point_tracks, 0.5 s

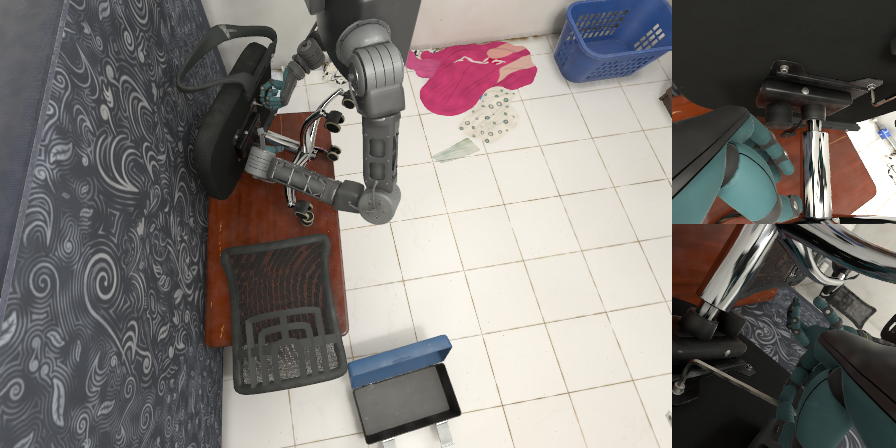R -253 -412 1282, -98 18 2, 18 98 0, 0, tips 17 38 106, 19 51 109, 7 45 63, -10 43 56. L -200 -248 1303, 52 -33 78, 83 -3 -56, 22, tips 15 -29 124, 21 -66 126, 4 -66 125, -12 -66 122. Base. Camera 1839, 1 -34 -94
0: (294.0, 90.9, 1.279)
1: (257.6, 94.7, 1.282)
2: (258.7, 100.7, 1.282)
3: (0.017, 0.038, 0.106)
4: (0.019, 0.051, 0.109)
5: (0.007, 0.045, 0.063)
6: (-0.010, 0.043, 0.056)
10: (250.2, 155.6, 1.208)
11: (279.9, 147.8, 1.291)
12: (270.5, 149.5, 1.315)
13: (0.015, -0.029, 0.124)
14: (0.021, -0.066, 0.126)
15: (0.004, -0.066, 0.125)
16: (-0.012, -0.066, 0.122)
base: (0.000, 0.000, 0.000)

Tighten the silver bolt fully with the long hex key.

0: (297.0, 86.6, 1.300)
1: (260.5, 88.6, 1.288)
2: (261.4, 94.0, 1.284)
3: (0.020, 0.056, 0.091)
4: (0.022, 0.036, 0.099)
5: (0.007, 0.045, 0.064)
10: (250.0, 155.5, 1.208)
11: (279.7, 147.7, 1.291)
12: (270.3, 149.4, 1.314)
13: (0.015, -0.028, 0.124)
15: (0.004, -0.066, 0.124)
